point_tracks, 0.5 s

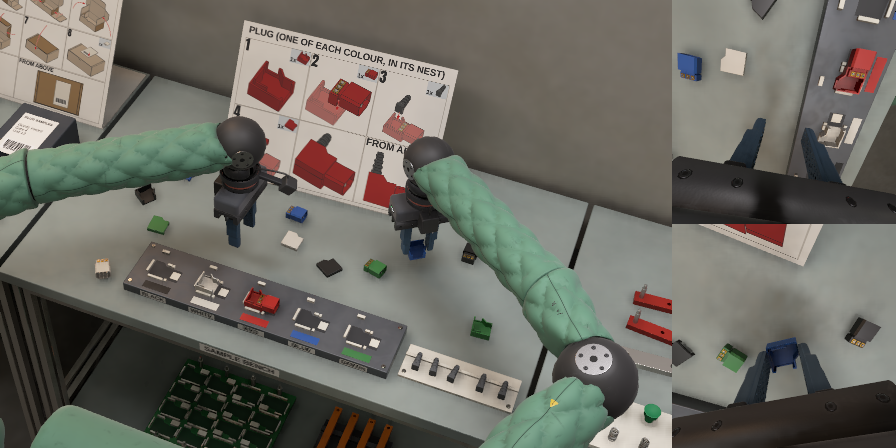R 149 38 2009, -4 68 73, 97 -15 20, 35. L -167 11 1956, -4 69 72, -42 65 -64, 45. Base. Camera 1532, 5 -68 -73
0: (423.0, 197.7, 1.922)
1: (402.0, 246.0, 2.004)
2: (430.6, 241.2, 2.015)
10: (239.6, 180.6, 1.869)
11: (232.3, 241.0, 1.936)
12: (249.5, 217.4, 1.977)
base: (0.000, 0.000, 0.000)

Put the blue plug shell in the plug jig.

0: (371.5, 213.7, 1.841)
1: (357.3, 266.4, 1.919)
2: (375.9, 255.4, 1.938)
10: (289.9, 148.2, 1.949)
11: (281.6, 206.1, 2.017)
12: (296.6, 185.9, 2.055)
